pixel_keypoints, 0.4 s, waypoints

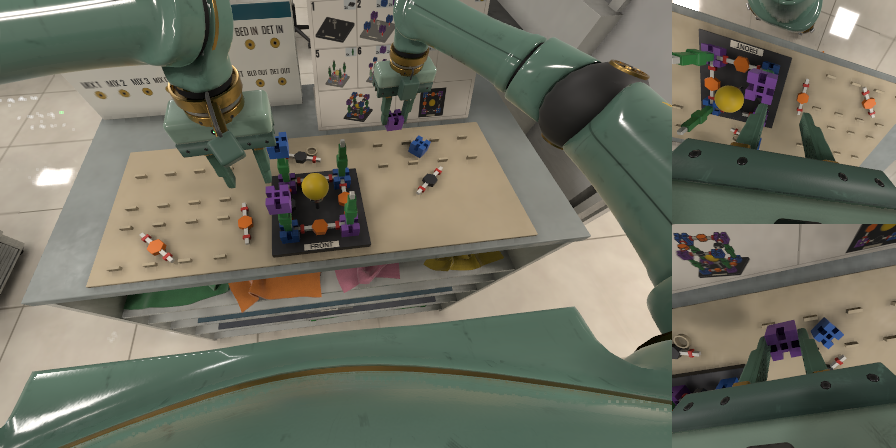R 135 -248 608, 1 46 89, 99 -16 7, 36. L -132 -72 395, 0 48 88, -99 15 -8, 43. Base. Camera 1389, 0 -48 -88

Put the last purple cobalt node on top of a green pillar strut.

R532231234520335287531333283 L376411825384478746419468750 B500500500
